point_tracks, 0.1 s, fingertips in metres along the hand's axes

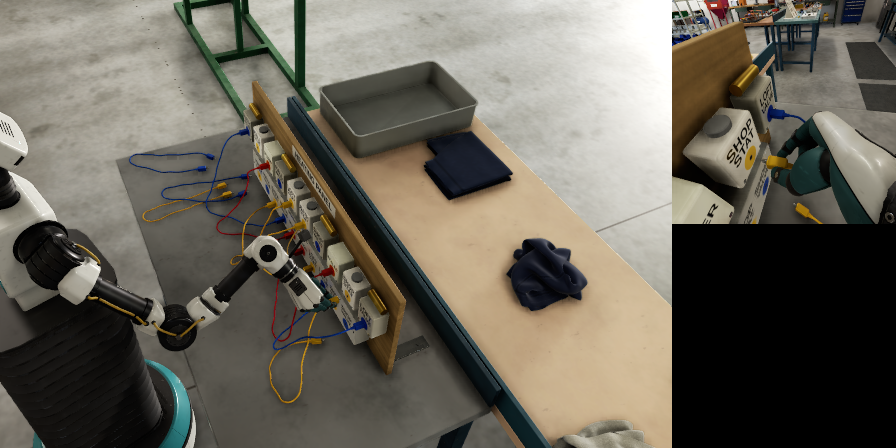R -13 202 1618, 57 37 74, 37 68 -63, 4, tips 14 33 125, 16 59 126, 7 45 63, -10 43 56, -22 42 51. Base. Camera 1506, 4 -69 -72
0: (302.5, 286.6, 1.530)
1: (328.5, 296.4, 1.625)
2: (331.8, 303.3, 1.611)
3 thumb: (0.014, 0.033, 0.125)
4 index: (0.016, 0.059, 0.126)
5 middle: (0.007, 0.045, 0.063)
6 ring: (-0.010, 0.043, 0.056)
7 little: (-0.022, 0.042, 0.051)
base: (0.000, 0.000, 0.000)

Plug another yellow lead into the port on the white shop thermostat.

0: (302.6, 286.6, 1.529)
1: (328.8, 297.0, 1.624)
2: (331.6, 302.8, 1.611)
3 thumb: (0.016, 0.045, 0.121)
4 index: (0.017, 0.047, 0.122)
